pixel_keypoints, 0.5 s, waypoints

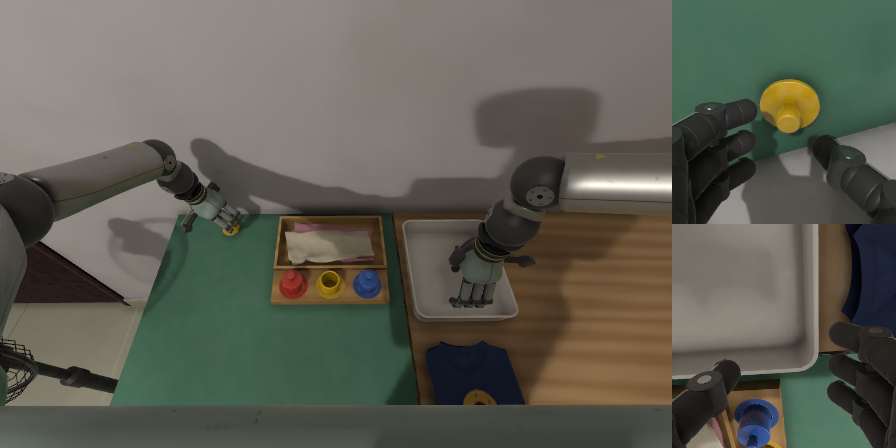R 275 130 673, -1 57 82, 1 82 -57, 59, tips 0 -39 145, 23 38 147, 0 38 146, -23 37 146. L -329 -14 910, 17 40 90, -86 -39 33, 38, tips 0 28 145, 23 -26 146, 0 -27 147, -23 -27 147. Base. Camera 799, 0 -58 -82

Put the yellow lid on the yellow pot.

R645547500618560503628615497t500500500i500500500m500500500r500500500 L367464505384487503396496507t500499500i500500500m500502500r500501500 B500500500
